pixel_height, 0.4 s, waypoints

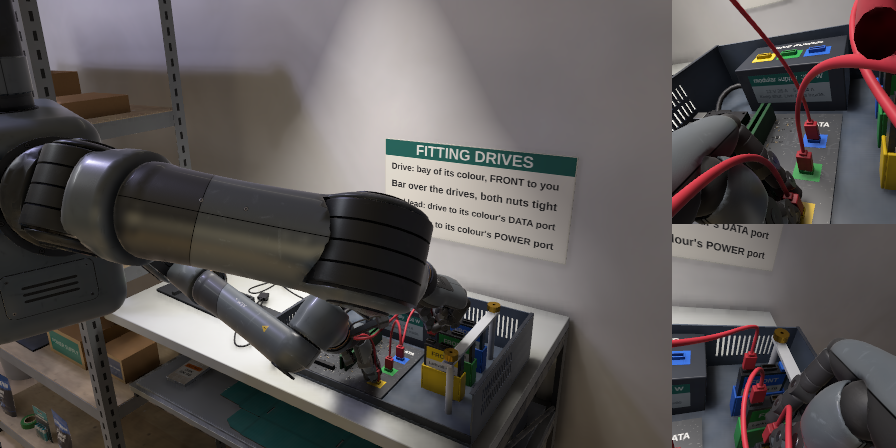R 155 492 847, -8 94 33, 95 -2 30, 0, tips 14 41 122, 24 55 126, 6 46 121, -13 42 57. L 49 600 859, 36 93 1, -1 1 -100, 0, tips 16 -40 122, 24 -56 126, 6 -42 120, -14 -42 56. Base. Camera 636, -1 34 94, 100 3 0

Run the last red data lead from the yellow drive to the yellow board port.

R432324139494503505500t508539476i498470485m500488492r500500500 L372371035t507461477i497531485m500512491r500500500 B500500500
